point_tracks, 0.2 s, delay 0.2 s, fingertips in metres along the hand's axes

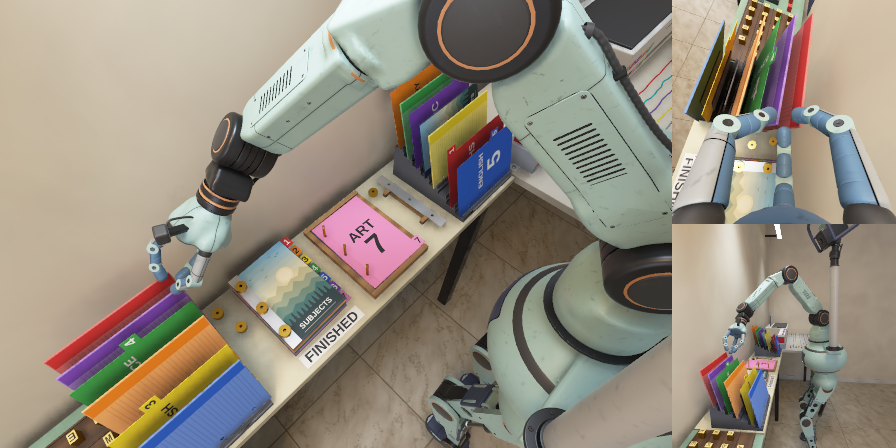R -259 86 639, -53 77 34, -51 -62 60, 19, tips 0 -18 147, 15 9 146, -15 9 147. Base. Camera 803, -6 -57 -82
0: (205.2, 218.6, 0.598)
1: (177.0, 285.5, 0.628)
2: (170.4, 268.4, 0.651)
3 thumb: (0.000, -0.018, 0.147)
4 index: (0.015, 0.009, 0.146)
5 middle: (-0.015, 0.009, 0.147)
base: (0.000, 0.000, 0.000)

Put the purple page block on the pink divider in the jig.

0: (203.6, 234.9, 0.613)
1: (177.9, 299.6, 0.644)
2: (170.8, 282.5, 0.667)
